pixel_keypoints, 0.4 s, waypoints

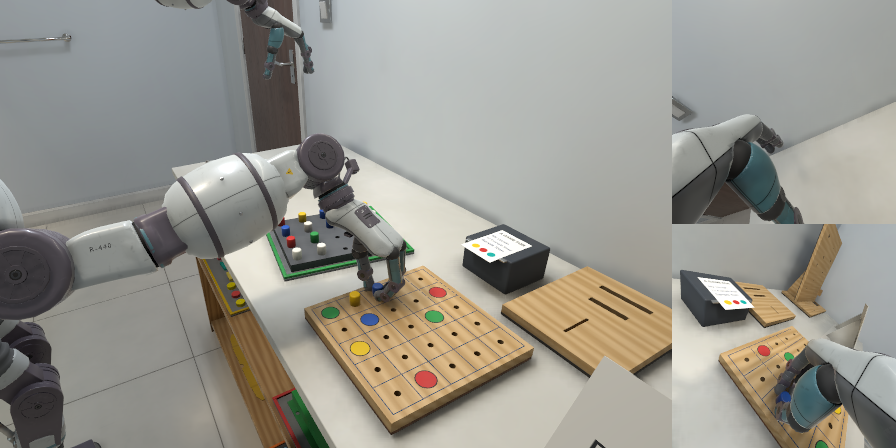R 75 114 780, 3 88 48, 77 28 -58, 10, tips 21 42 153, 34 72 155, 9 72 154. L -135 -441 1212, 3 88 47, -77 31 -55, 119, tips 22 14 152, 30 -130 154, 6 -130 154. Camera 512, -3 -88 -47

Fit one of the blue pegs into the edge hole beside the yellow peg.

R541508502532587504547597500t500498500i500503500m500502500 L449201500
